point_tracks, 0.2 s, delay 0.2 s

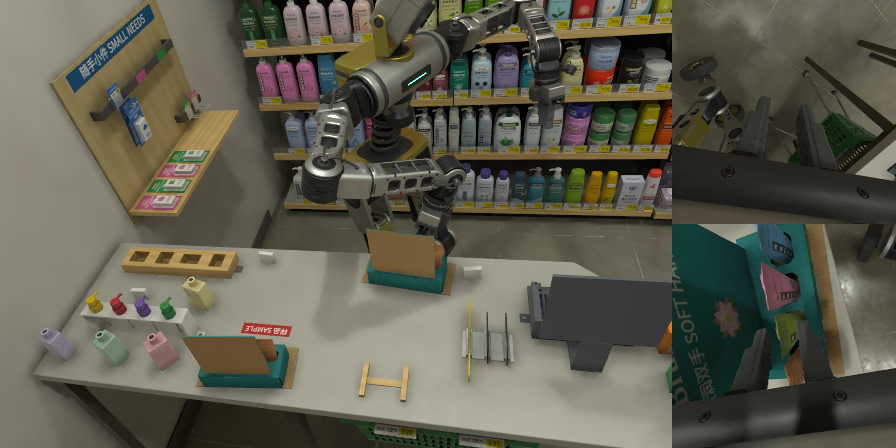R 201 43 1238, -24 76 61, 32 -53 79, 26. L 611 -296 1459, 19 84 51, 17 49 -86, 26. Base. Camera 1027, -15 -71 -68
0: (433.8, 202.3, 1.165)
1: (414.7, 245.6, 1.219)
2: (418.2, 235.2, 1.256)
10: (545.7, 81.1, 1.397)
11: (548.9, 124.0, 1.439)
12: (540.6, 119.0, 1.479)
base: (0.000, 0.000, 0.000)

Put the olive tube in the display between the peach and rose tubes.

0: (455.0, 178.1, 1.143)
1: (434.6, 223.4, 1.197)
2: (437.6, 213.5, 1.233)
